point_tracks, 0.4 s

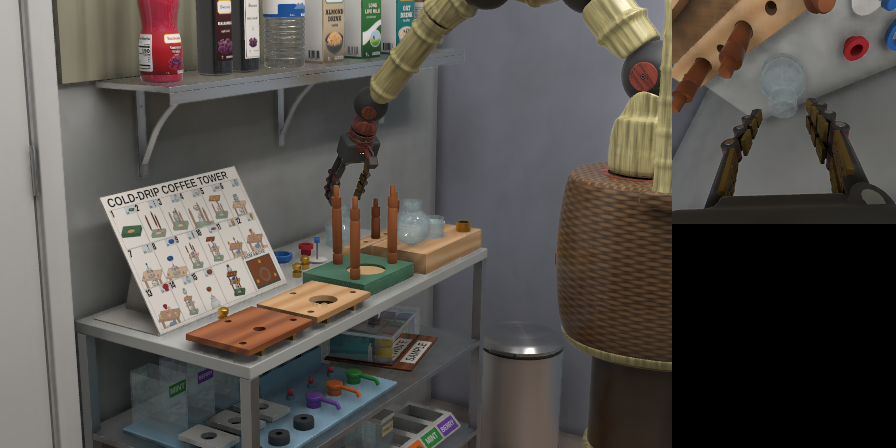R 22 -76 2511, -22 74 64, -90 10 -43, 64. Base. Camera 657, 0 -97 -24
0: (354.7, 155.7, 2.434)
1: (358.5, 191.4, 2.529)
2: (328.9, 194.4, 2.493)
base: (0.000, 0.000, 0.000)

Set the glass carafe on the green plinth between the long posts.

0: (354.2, 157.7, 2.439)
1: (358.0, 193.2, 2.533)
2: (328.5, 196.2, 2.497)
